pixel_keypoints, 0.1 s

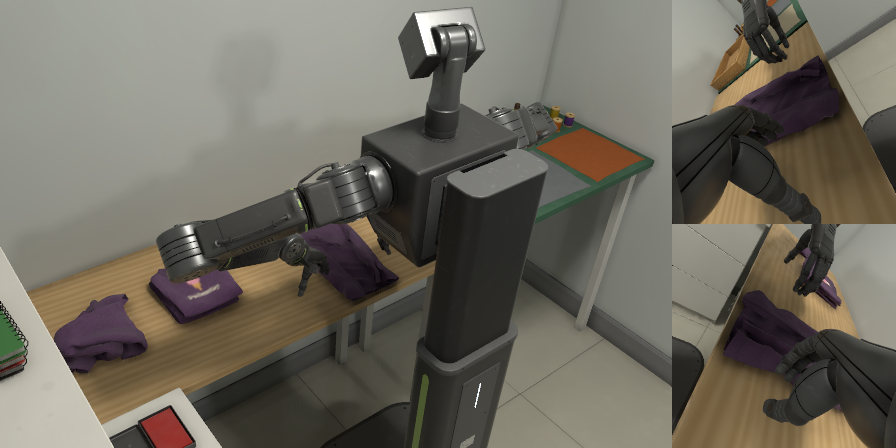R 154 63 1833, -4 81 59, -96 14 -25, 29, tips 12 19 104, 18 60 105, 3 61 105, -11 61 102, -23 62 92. L -55 137 1708, -3 81 59, -56 47 -68, 81, tips 13 11 103, 18 -89 104, 4 -90 105, -10 -90 102, -24 -88 86. Base. Camera 1181, 3 -81 -59

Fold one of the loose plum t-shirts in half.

R562478501568532501548537500t500500500i500500500m500500500r500500500l500500500 L476525501464601501488568501t500500500i499500500m500500500r500500500l500500500 B482500500
